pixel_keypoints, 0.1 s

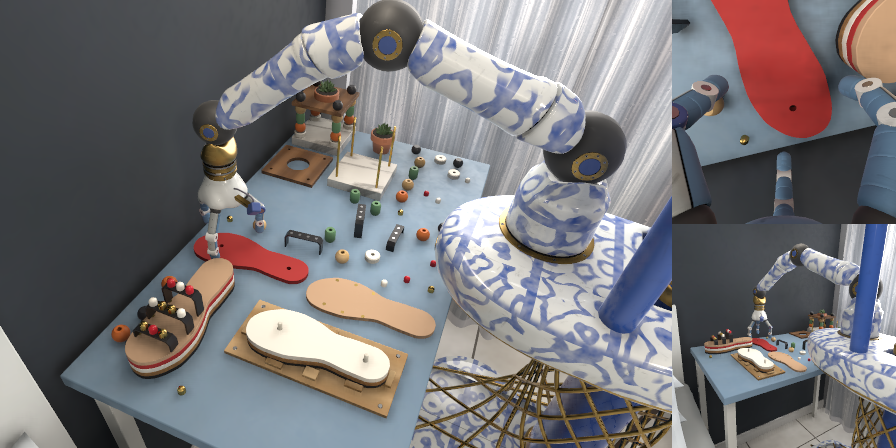R -221 17 982, -7 75 66, -95 16 -28, 113, tips 0 -65 146, 55 32 146, -56 32 147. Base. Camera 1490, 6 -76 -65

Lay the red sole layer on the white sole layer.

R388451514425513513358529512t500500500i500500500m500500500 B500500500
